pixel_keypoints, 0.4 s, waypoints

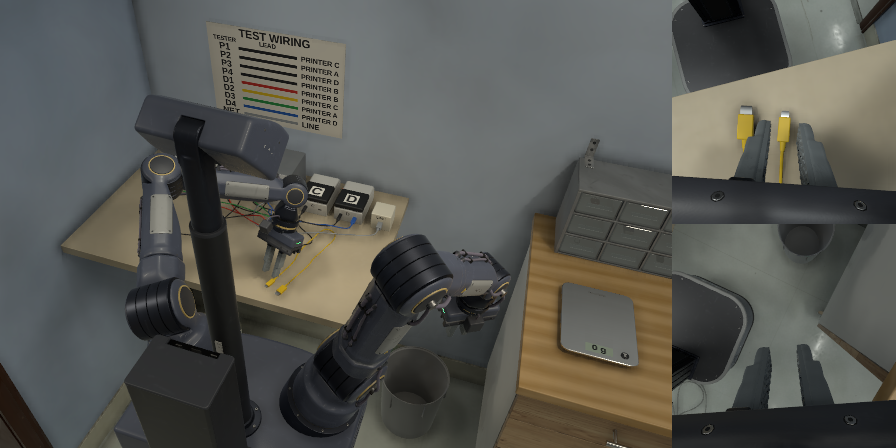R 264 230 1231, -7 60 80, 98 -11 17, 22. L -168 118 1468, -29 89 35, -79 -43 44, 22. Base. Camera 1116, 3 -75 -66

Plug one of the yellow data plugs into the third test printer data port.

R633616500610658500628654500 L447521517429575517441586517 B500500500
